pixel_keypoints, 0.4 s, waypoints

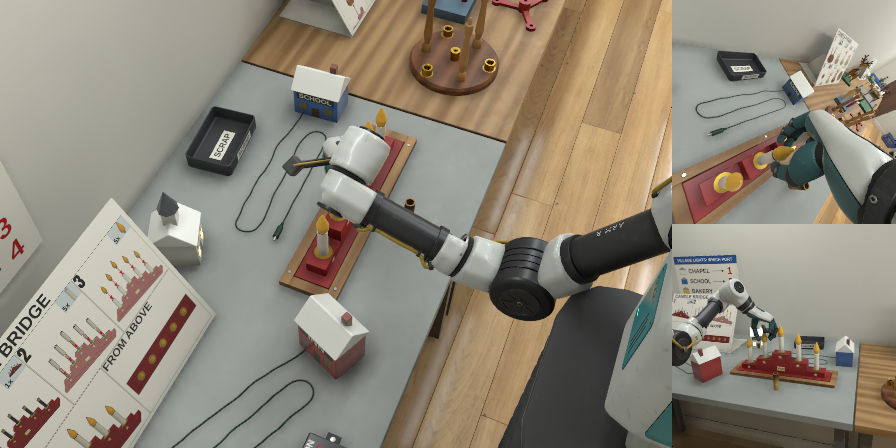R 4 -69 1384, 0 59 81, -19 -79 58, 30, tips 15 25 124, 23 69 125, 7 69 125, -10 41 66, -22 39 60. Base. Camera 1236, 0 -59 -81

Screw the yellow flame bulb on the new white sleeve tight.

R500374500512446507489436494t500500500i500500500m500501500r500500500l500500500 B500500500
